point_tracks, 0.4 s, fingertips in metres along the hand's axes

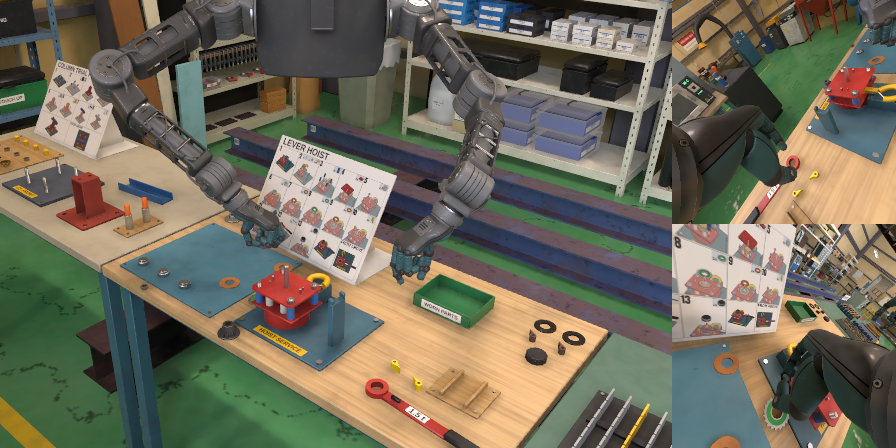R -177 62 1674, -2 88 47, 100 6 -6, 5, tips 18 32 106, 18 60 108, 6 44 63, -10 42 56. L 153 106 1384, -2 88 47, 93 -16 34, 17, tips 15 -25 125, 15 -70 125, 6 -43 74, -10 -40 66. Base. Camera 947, 2 -89 -46
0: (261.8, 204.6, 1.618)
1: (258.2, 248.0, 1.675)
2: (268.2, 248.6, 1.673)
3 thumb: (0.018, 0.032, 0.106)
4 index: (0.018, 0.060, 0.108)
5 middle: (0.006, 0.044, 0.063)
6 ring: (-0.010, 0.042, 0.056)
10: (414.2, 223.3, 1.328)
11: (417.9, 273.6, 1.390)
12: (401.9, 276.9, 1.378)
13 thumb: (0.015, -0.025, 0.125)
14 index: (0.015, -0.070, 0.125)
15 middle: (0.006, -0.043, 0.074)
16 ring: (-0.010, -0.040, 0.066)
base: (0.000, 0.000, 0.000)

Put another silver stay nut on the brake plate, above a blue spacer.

0: (275.6, 211.4, 1.576)
1: (272.4, 256.3, 1.630)
2: (280.7, 255.7, 1.634)
3 thumb: (0.018, 0.036, 0.104)
4 index: (0.019, 0.054, 0.105)
6 ring: (-0.010, 0.042, 0.057)
10: (414.3, 223.2, 1.328)
11: (418.0, 273.5, 1.390)
12: (402.0, 276.9, 1.378)
14 index: (0.015, -0.069, 0.125)
15 middle: (0.006, -0.044, 0.074)
